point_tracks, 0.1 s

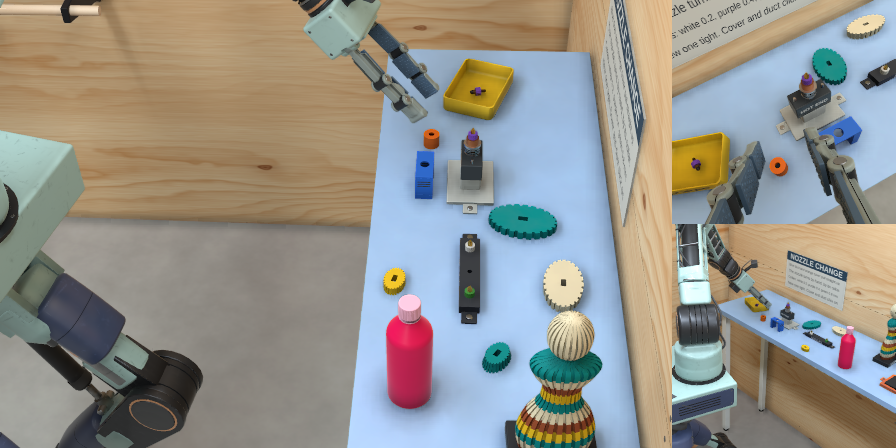R 113 -180 1479, 68 66 32, -34 67 -66, 46. Base. Camera 1723, -5 -72 -69
0: (357.8, 32.6, 1.441)
1: (422.8, 80.1, 1.501)
2: (409.1, 108.4, 1.458)
base: (0.000, 0.000, 0.000)

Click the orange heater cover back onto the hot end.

0: (346.4, 43.7, 1.456)
1: (409.8, 85.5, 1.525)
2: (402.9, 113.7, 1.478)
